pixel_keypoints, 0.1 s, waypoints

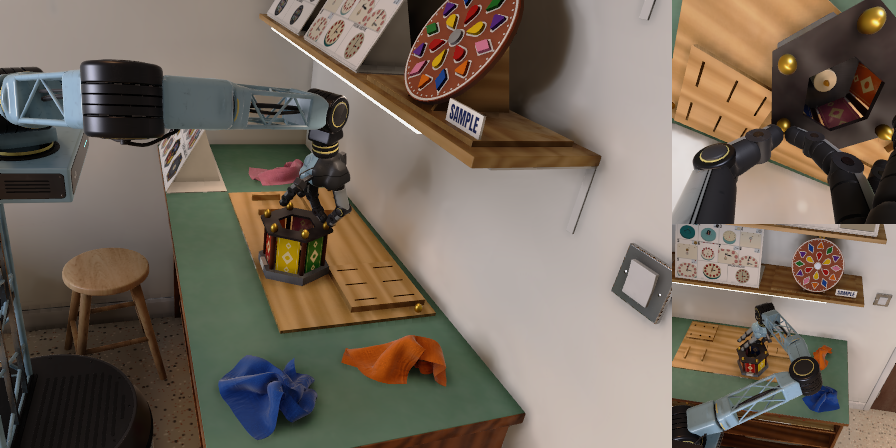R -21 -17 1331, 1 82 57, -75 -37 55, 1, tips 0 -13 174, 30 120 160, 0 11 177, -30 119 162. Base. Camera 748, 12 -89 -45

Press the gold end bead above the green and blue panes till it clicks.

R488431503492496505488493502t500504499i500498502m500493498r500501499 B500500500
